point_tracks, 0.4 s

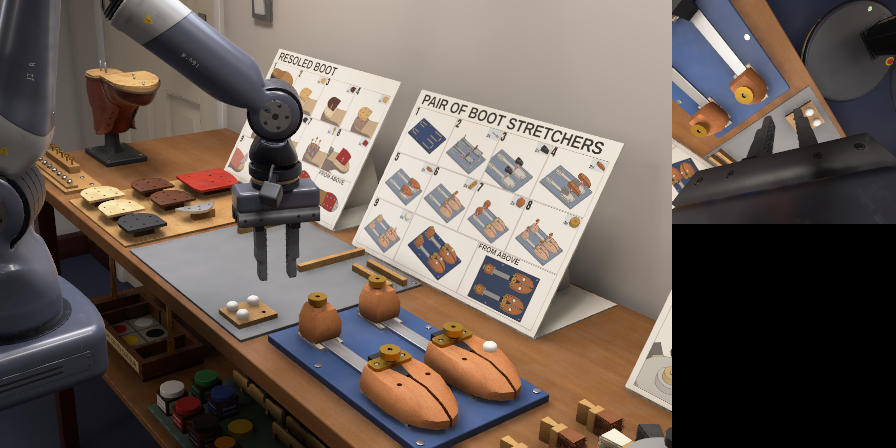R -81 62 1170, -1 93 36, -96 9 -27, 30. Base. Camera 577, 2 -93 -36
0: (274.6, 185.0, 1.127)
1: (293.3, 265.8, 1.177)
2: (258.2, 269.7, 1.163)
base: (0.000, 0.000, 0.000)

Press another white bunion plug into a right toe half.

0: (238.9, 209.4, 1.163)
1: (257.7, 286.6, 1.214)
2: (223.5, 290.9, 1.199)
